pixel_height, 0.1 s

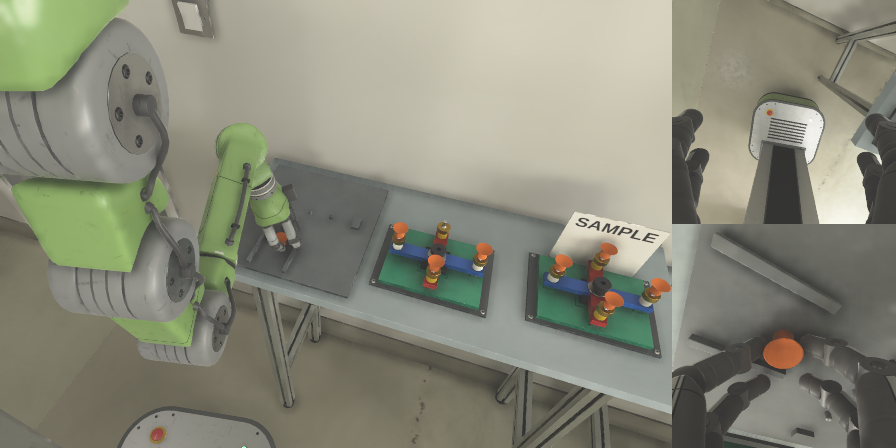R -99 693 592, 24 97 5, -19 0 98, 25, tips 18 -21 146, 18 20 146, -18 20 146, -18 -20 146. L -432 552 645, 0 100 0, 100 0 2, 126, tips 18 74 147, 18 -74 147, -18 -74 147, -18 74 147. Base. Camera 721, 0 74 67, 100 0 0

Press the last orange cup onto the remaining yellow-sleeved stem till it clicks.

R287236028500500500493t500504500i500496500m500496500r500504500 L113168168
